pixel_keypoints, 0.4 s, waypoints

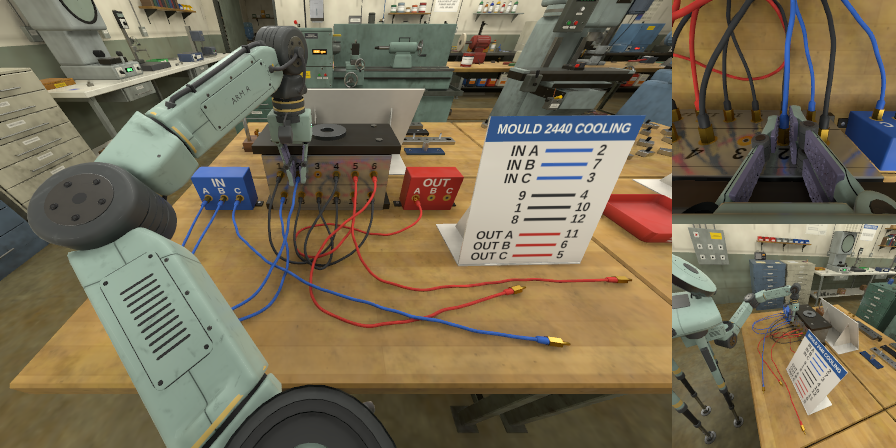R -95 -120 557, 0 75 66, -100 0 0, 12. Base. Head -14 41. Camera 404, 0 -75 -66

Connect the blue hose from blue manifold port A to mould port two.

R455352497469428497453428497 B500500500 E500499
